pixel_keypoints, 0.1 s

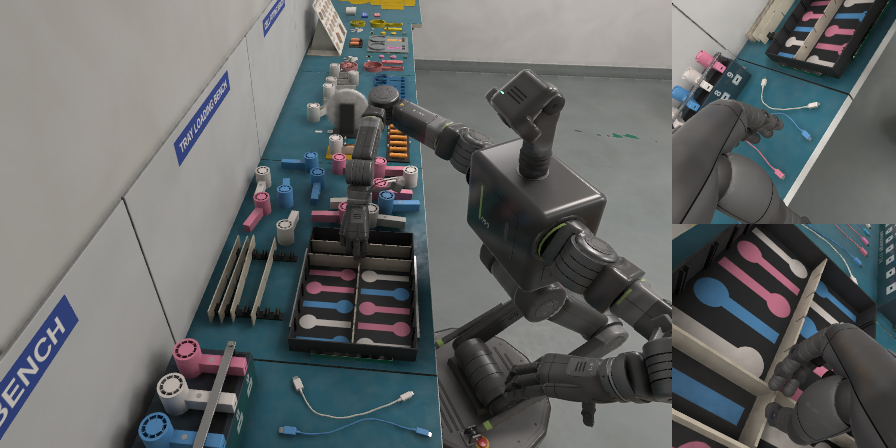R 68 77 1310, 0 74 67, -10 67 -74, 10, tips 15 33 124, 23 57 124, 6 60 124, -10 40 66, -22 39 59. L 348 286 762, -1 77 64, 82 37 -43, 96, tips 15 12 123, 21 -106 124, 4 -106 125, -13 -107 122, -28 -104 102. Base. Camera 1736, 0 -77 -64

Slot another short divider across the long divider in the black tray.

R525494504523534507523549502t500501500i501504501m500502501r500500500l500500499 L736696500749789500677733500
